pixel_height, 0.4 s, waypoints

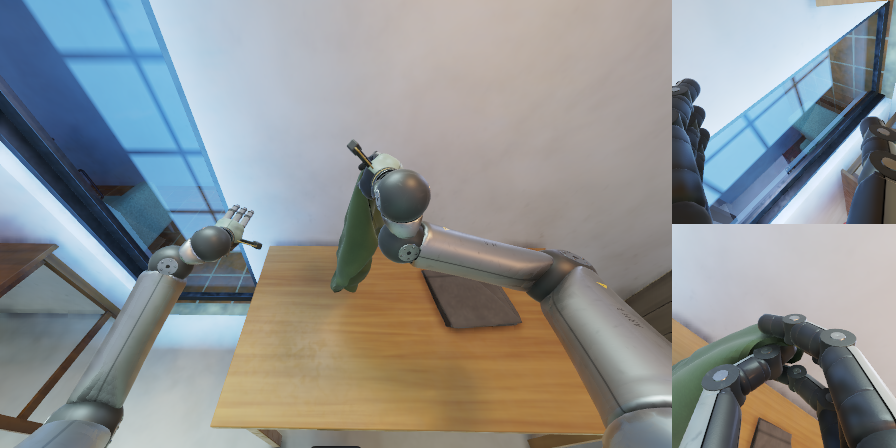R 85 253 497, -5 31 95, 67 -70 26, 0, tips 0 1 142, 23 -10 140, 0 16 151, -23 -10 140. L -318 475 523, -22 57 79, -38 70 -61, 126, tips 0 76 145, 23 -74 147, 0 -74 147, -23 -74 147. Base. Head 0 40. Camera 854, 0 65 76, 100 0 0

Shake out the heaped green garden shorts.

R375170596490514522500t500518488i500500500m500472488r500499500 L234231379 B500500500
